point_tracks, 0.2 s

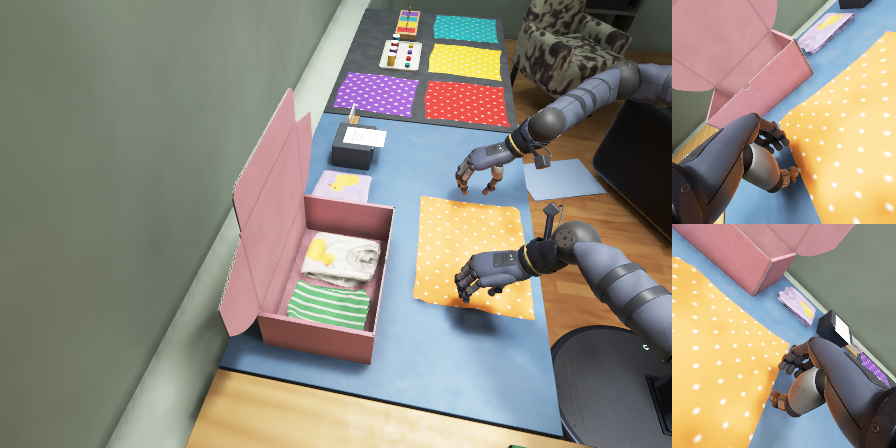R 355 -87 1064, -2 68 74, -99 -12 8, 34, tips 15 22 124, 21 71 125, 4 72 125, -13 72 122, -28 74 109. L 295 132 861, -1 68 74, 97 19 -16, 34, tips 15 -22 124, 21 -71 125, 4 -72 126, -13 -72 122, -28 -74 109. Base. Camera 1588, -1 -68 -73
0: (488.5, 150.6, 0.976)
1: (485.7, 189.7, 1.062)
2: (464.0, 187.4, 1.066)
3: (0.015, 0.022, 0.124)
4: (0.021, 0.071, 0.125)
5: (0.004, 0.072, 0.125)
6: (-0.013, 0.072, 0.122)
7: (-0.028, 0.074, 0.109)
10: (495.9, 250.6, 0.773)
11: (492.2, 290.1, 0.857)
12: (465.2, 284.5, 0.866)
13: (0.015, -0.022, 0.124)
14: (0.021, -0.071, 0.125)
15: (0.004, -0.072, 0.126)
16: (-0.013, -0.072, 0.122)
17: (-0.028, -0.074, 0.109)
base: (0.000, 0.000, 0.000)

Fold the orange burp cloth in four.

0: (488.6, 150.3, 0.975)
1: (485.9, 189.4, 1.061)
2: (464.1, 187.1, 1.066)
10: (496.1, 250.4, 0.772)
11: (492.5, 290.0, 0.856)
12: (465.4, 284.3, 0.865)
